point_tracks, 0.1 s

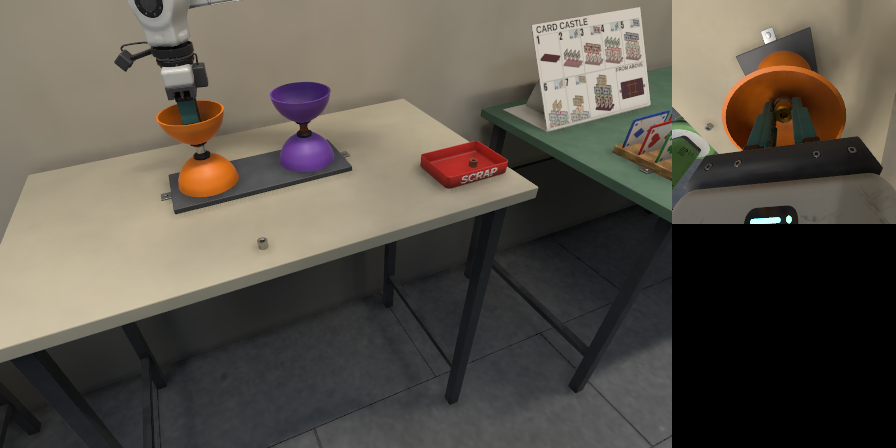R -276 -188 797, 5 79 61, -24 -58 78, 25. Base. Camera 461, -5 -79 -61
0: (175.7, 62.7, 0.724)
1: (192.8, 130.9, 0.780)
2: (193.3, 121.7, 0.814)
base: (0.000, 0.000, 0.000)

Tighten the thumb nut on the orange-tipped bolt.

0: (175.6, 63.1, 0.723)
1: (190.5, 128.8, 0.789)
2: (195.7, 124.4, 0.804)
